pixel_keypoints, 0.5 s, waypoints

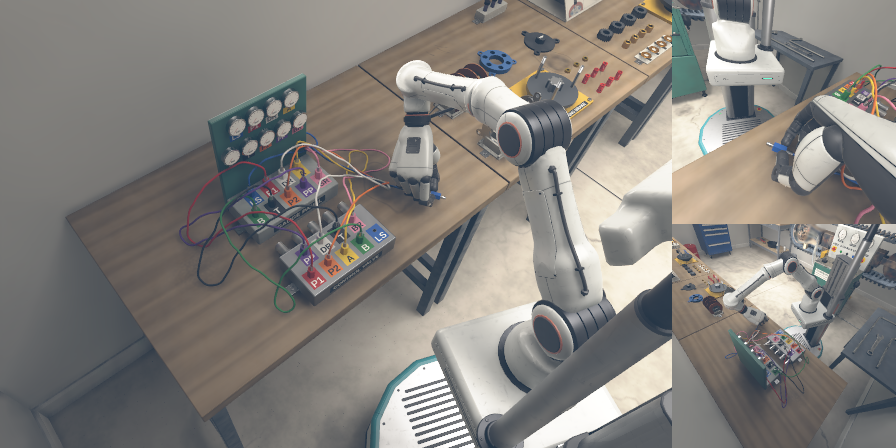R 247 -68 1336, 31 65 69, -34 76 -56, 1, tips 25 48 154, 26 79 156, 9 63 94, -14 59 83, -31 58 75. Base. Camera 1059, 5 -57 -82

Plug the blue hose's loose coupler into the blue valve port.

R594411439583457453581462456t502515494i503486493m500500498r500502498l500501498 B500500500
